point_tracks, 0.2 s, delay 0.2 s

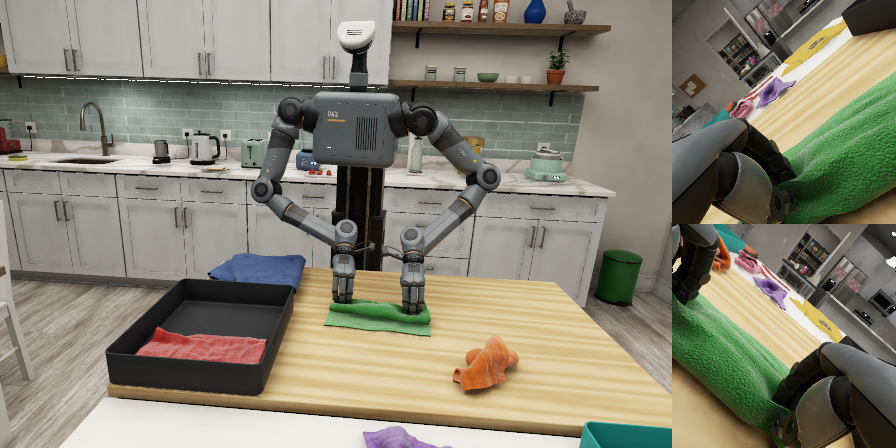R 31 229 1279, -5 100 7, -7 6 -100, 6, tips 18 40 121, 25 62 124, 6 64 125, -14 60 121. L 210 248 1231, -4 100 5, 8 -4 100, 5, tips 17 -40 122, 25 -60 124, 6 -62 124, -14 -58 121. Base. Camera 1388, 3 -96 -28
0: (347.5, 259.1, 1.271)
1: (345.5, 297.0, 1.292)
2: (345.1, 299.0, 1.266)
3: (0.018, 0.040, 0.121)
4: (0.025, 0.062, 0.124)
5: (0.006, 0.064, 0.125)
6: (-0.014, 0.060, 0.121)
10: (408.5, 266.9, 1.225)
11: (406.1, 306.4, 1.243)
12: (406.9, 308.4, 1.218)
13: (0.017, -0.040, 0.122)
14: (0.025, -0.060, 0.124)
15: (0.006, -0.062, 0.124)
16: (-0.014, -0.058, 0.121)
base: (0.000, 0.000, 0.000)

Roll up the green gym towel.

0: (347.3, 260.1, 1.270)
1: (345.2, 298.2, 1.288)
2: (344.9, 299.8, 1.268)
3: (0.019, 0.051, 0.117)
4: (0.024, 0.053, 0.121)
5: (0.006, 0.056, 0.123)
6: (-0.014, 0.057, 0.121)
10: (408.7, 267.9, 1.224)
11: (406.4, 307.5, 1.240)
12: (407.0, 309.2, 1.220)
13: (0.018, -0.052, 0.118)
14: (0.024, -0.049, 0.121)
15: (0.006, -0.056, 0.122)
16: (-0.013, -0.054, 0.121)
